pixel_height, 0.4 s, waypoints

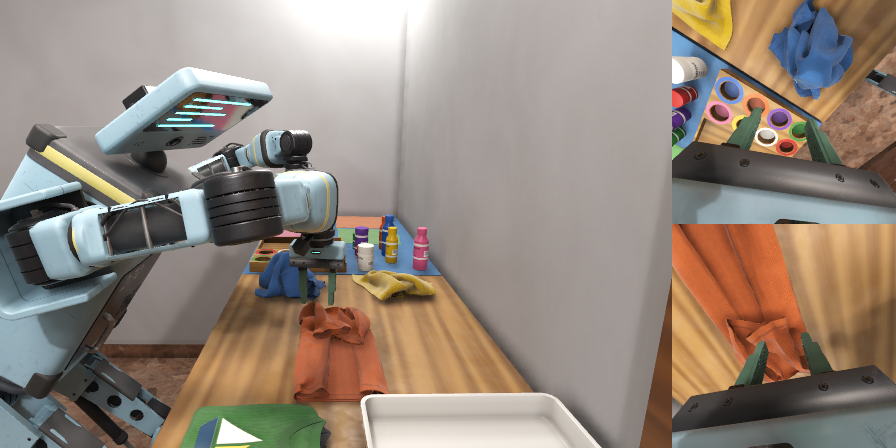R -32 361 895, 0 100 0, -99 0 13, 47. L -111 264 1290, 0 100 0, -93 0 -38, 60. Base. Camera 455, 0 22 98, 100 -2 0

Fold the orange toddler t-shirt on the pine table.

R321311064500483500500 L295214191 B500500500
